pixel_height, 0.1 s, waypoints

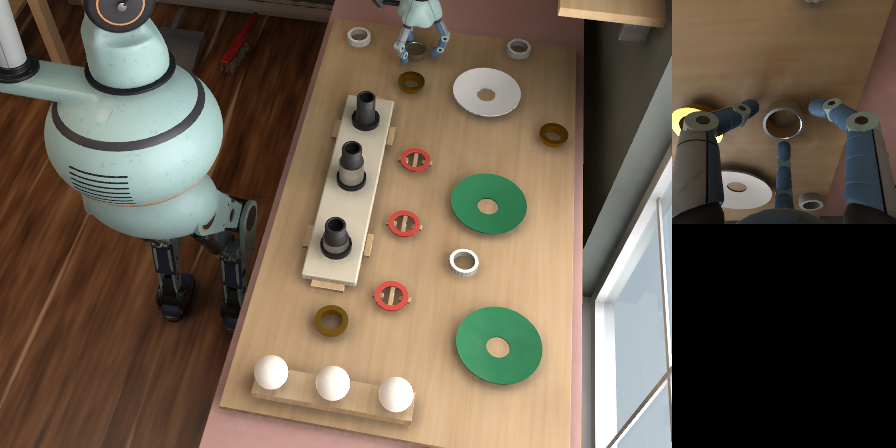R 170 1155 1318, 0 100 0, 68 -1 73, 65, tips 0 -41 147, 35 20 147, -35 20 147. Base. Camera 1187, -1 81 59, 100 1 0

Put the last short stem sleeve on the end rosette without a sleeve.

R415047032500500500479t500510500i492495500m508495500 B500500500
